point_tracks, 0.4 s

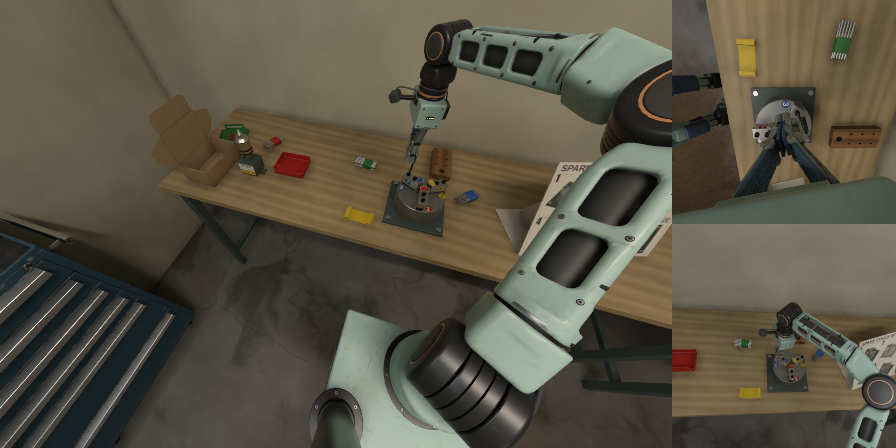R 224 -205 678, 1 55 84, 5 -84 55, 0. Base. Camera 1516, 0 -55 -84
0: (421.5, 118.2, 0.577)
1: (409.5, 157.6, 0.672)
2: (408.6, 153.2, 0.683)
base: (0.000, 0.000, 0.000)

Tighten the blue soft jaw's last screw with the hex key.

0: (429.1, 103.4, 0.561)
1: (416.5, 149.4, 0.648)
2: (414.0, 138.5, 0.675)
